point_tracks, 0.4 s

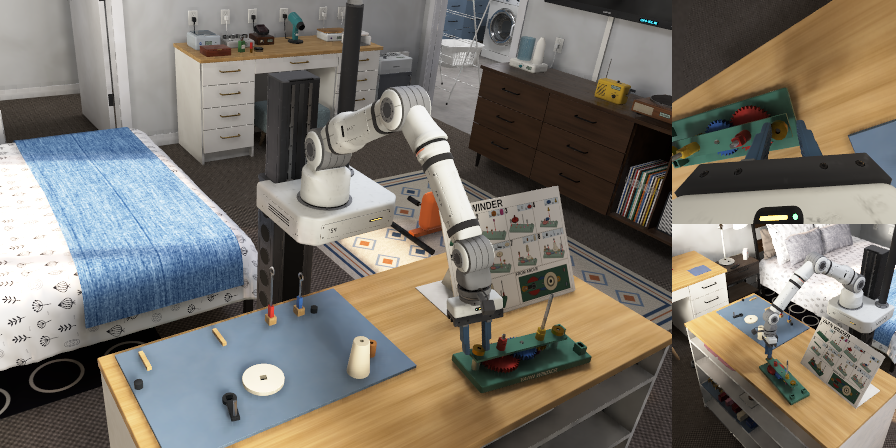R 309 269 1383, 11 93 36, -97 17 -15, 35. Base. Camera 1811, 8 -88 -47
0: (473.4, 297.0, 1.340)
1: (486.7, 342.5, 1.387)
2: (463.1, 347.6, 1.379)
base: (0.000, 0.000, 0.000)

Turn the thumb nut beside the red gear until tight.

0: (466.5, 300.9, 1.328)
1: (480.1, 346.7, 1.376)
2: (456.3, 351.8, 1.368)
